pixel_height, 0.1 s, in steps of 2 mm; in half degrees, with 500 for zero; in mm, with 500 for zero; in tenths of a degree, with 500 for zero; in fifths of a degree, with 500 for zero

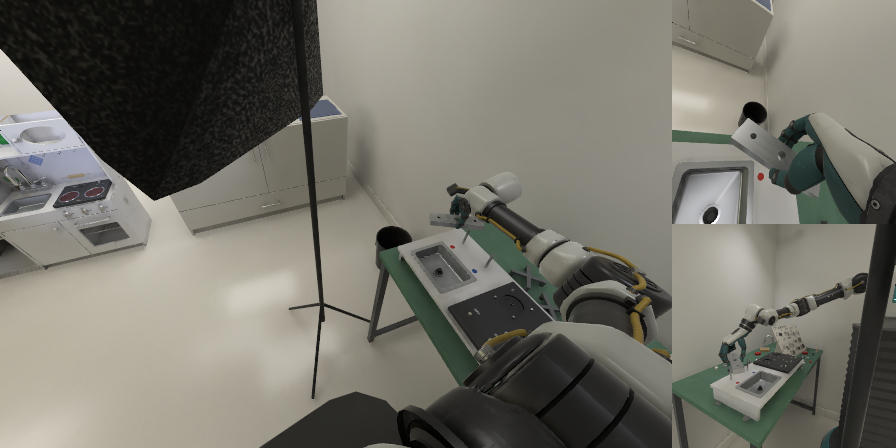R 389 579 618, -4 100 0, 13 1 99, 36, tips 16 21 124, 24 72 125, 7 71 125, -10 43 56, -22 42 50. Base. Head -30 44. Camera 1568, 0 70 72, 100 0 0

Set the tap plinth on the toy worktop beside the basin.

R464220494500534502486t503529491i499484496m499486495r500500500l500500500 B500500500 E501500
